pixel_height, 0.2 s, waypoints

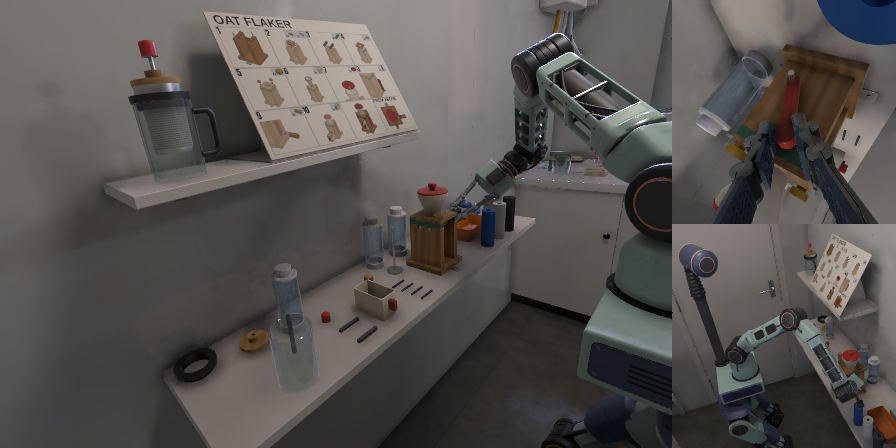R 318 345 966, -80 59 -9, 53 65 -54, 20. Base. Camera 480, -4 33 94, 99 11 0

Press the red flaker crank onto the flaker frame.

R453213135500499500490 B500500500
